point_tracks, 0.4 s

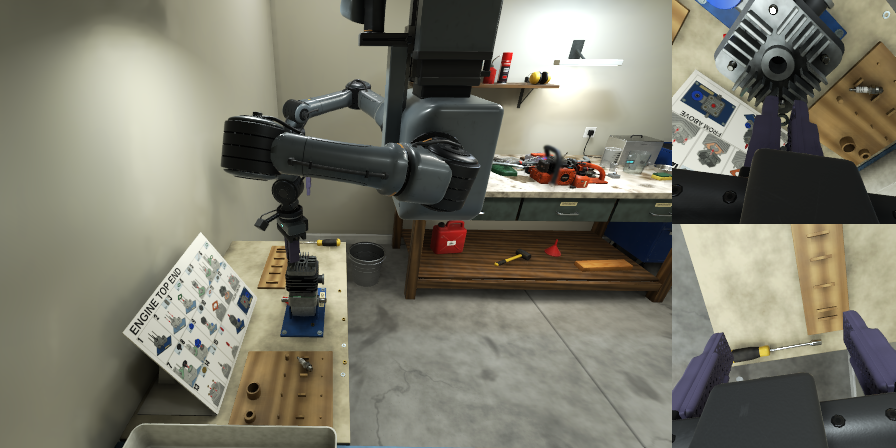R -155 -120 1247, 0 98 22, -100 -1 2, 94. L -124 92 962, 0 89 46, 49 40 -78, 11. Base. Camera 772, 0 -89 -46
0: (292.6, 158.1, 1.221)
1: (308.7, 190.9, 1.246)
2: (278.2, 190.7, 1.248)
10: (289.3, 217.7, 0.907)
11: (294.1, 257.7, 0.950)
12: (289.8, 252.6, 0.974)
base: (0.000, 0.000, 0.000)

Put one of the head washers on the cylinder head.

0: (292.7, 158.1, 1.221)
1: (308.7, 191.0, 1.246)
2: (278.2, 190.8, 1.248)
10: (289.4, 218.6, 0.908)
11: (293.9, 258.2, 0.952)
12: (290.1, 253.5, 0.974)
